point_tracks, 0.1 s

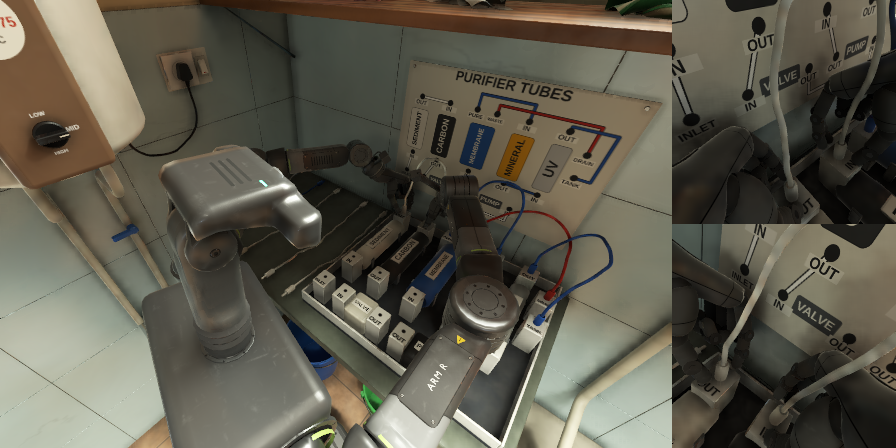R 276 -15 885, -20 65 73, 50 -57 65, 31, tips 15 23 124, 23 69 126, 6 69 125, -10 41 60, -22 40 55. L 210 -52 934, 25 94 22, -88 31 -37, 14, tips 16 -26 124, 15 -67 125, 7 -43 68, -10 -41 60, -22 -39 55. Base. Camera 1569, 0 -76 -65
0: (447.7, 188.0, 0.797)
1: (425.9, 223.0, 0.869)
2: (431.1, 213.3, 0.901)
3: (0.015, 0.023, 0.124)
4: (0.023, 0.069, 0.126)
5: (0.006, 0.069, 0.125)
6: (-0.010, 0.041, 0.060)
7: (-0.022, 0.040, 0.055)
10: (394.7, 168.3, 0.908)
11: (398.1, 207.8, 0.928)
12: (406.8, 204.6, 0.940)
13: (0.016, -0.026, 0.124)
14: (0.015, -0.067, 0.125)
15: (0.007, -0.043, 0.068)
16: (-0.010, -0.041, 0.060)
17: (-0.022, -0.039, 0.055)
base: (0.000, 0.000, 0.000)

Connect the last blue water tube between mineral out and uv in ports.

0: (447.5, 188.2, 0.798)
1: (425.8, 223.1, 0.869)
2: (431.0, 213.5, 0.902)
3: (0.015, 0.024, 0.124)
6: (-0.010, 0.041, 0.064)
7: (-0.022, 0.041, 0.057)
10: (394.6, 168.4, 0.908)
11: (398.2, 207.9, 0.928)
12: (406.7, 204.7, 0.940)
14: (0.015, -0.068, 0.126)
15: (0.007, -0.042, 0.072)
16: (-0.010, -0.040, 0.064)
17: (-0.022, -0.039, 0.057)
